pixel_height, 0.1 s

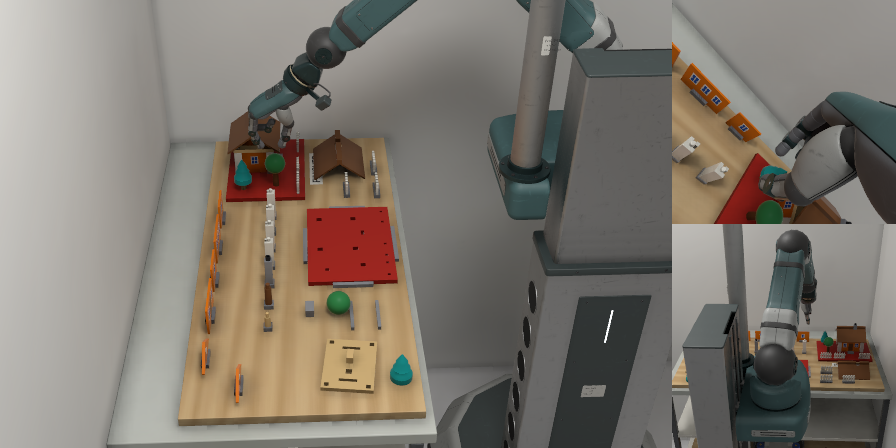R -134 924 1531, 0 99 14, -100 0 -3, 14, tips 15 26 124, 16 67 126, 6 44 75. Base. Camera 1118, 0 59 81, 100 1 0

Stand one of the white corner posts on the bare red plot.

R270141194500500500500t500500500i500500500m500500500 B485500502
